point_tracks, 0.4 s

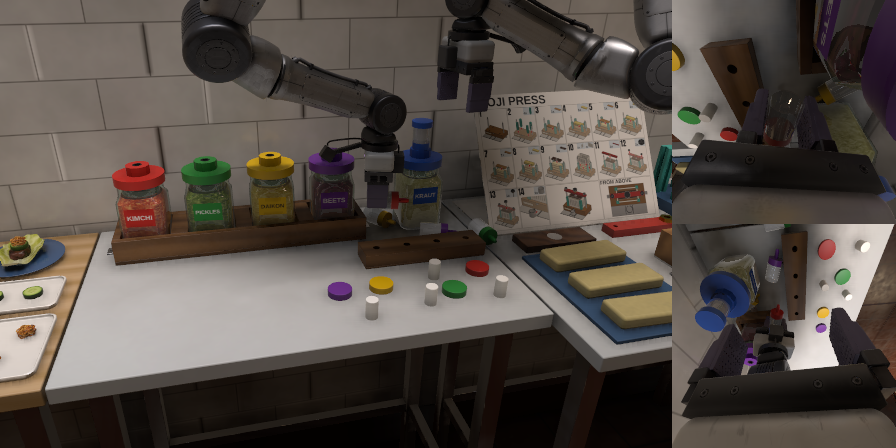R 228 -227 963, 0 90 43, 31 41 -86, 94. L 81 -53 1053, -1 90 44, 5 -44 90, 35. Base. Camera 515, 0 -90 -44
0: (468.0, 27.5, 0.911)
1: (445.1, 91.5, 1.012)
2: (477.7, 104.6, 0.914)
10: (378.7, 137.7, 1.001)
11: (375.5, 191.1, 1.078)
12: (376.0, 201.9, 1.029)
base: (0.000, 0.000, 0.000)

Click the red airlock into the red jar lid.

0: (468.0, 27.5, 0.911)
1: (445.2, 91.5, 1.012)
2: (477.8, 104.6, 0.914)
10: (369.6, 86.6, 0.931)
11: (353.2, 141.5, 1.017)
12: (349.8, 151.4, 0.980)
